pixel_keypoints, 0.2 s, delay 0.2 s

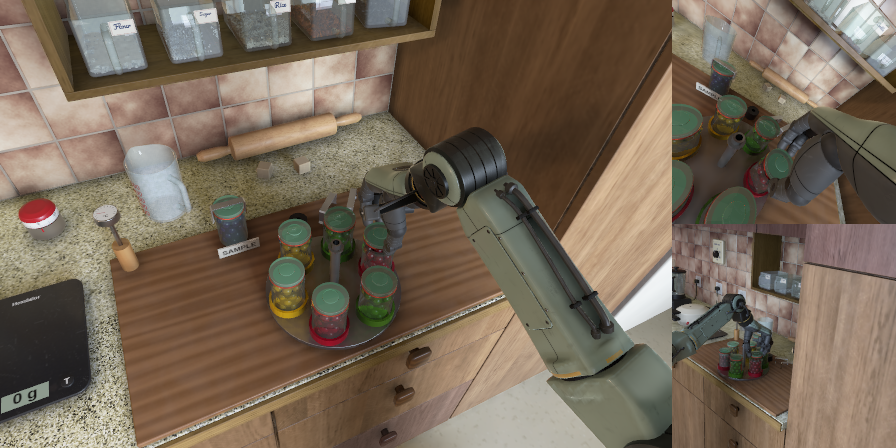R 75 12 718, -4 68 73, -29 -71 65, 47, tips 19 23 148, 31 89 150, 8 89 150, -13 51 67. Base. Camera 654, 4 -69 -73

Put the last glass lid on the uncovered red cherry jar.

R553435512550534518538499504t501512498i499493499m500494499r500499501 B500500500
